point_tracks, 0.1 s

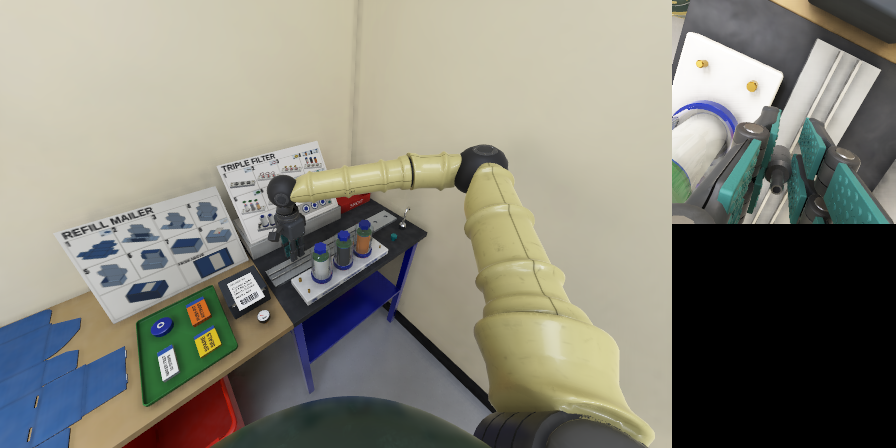R -137 92 741, 0 77 64, -71 -44 54, 18. Base. Head -16 39. Camera 1465, 0 -78 -63
0: (288.6, 222.7, 0.664)
1: (297.1, 253.7, 0.730)
2: (290.0, 247.8, 0.751)
base: (0.000, 0.000, 0.000)
head: (-0.286, 0.679)

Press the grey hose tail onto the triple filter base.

0: (287.4, 238.6, 0.639)
1: (295.4, 268.6, 0.707)
2: (289.8, 263.8, 0.722)
